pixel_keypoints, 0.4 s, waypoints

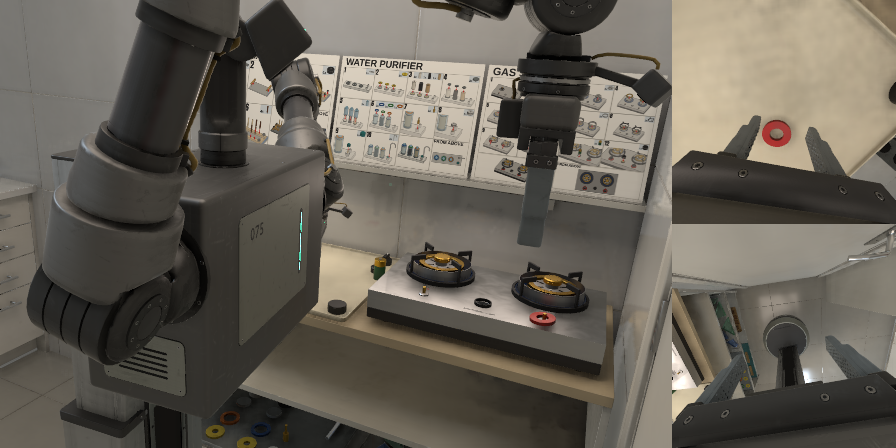R 198 -8 565, -5 95 30, -34 27 -90, 110. L -58 95 1563, -3 95 30, -11 29 -95, 63. Base. Camera 631, 5 -95 -30

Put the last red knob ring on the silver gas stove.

R713306500 L466496508462564509468548508 B500500500
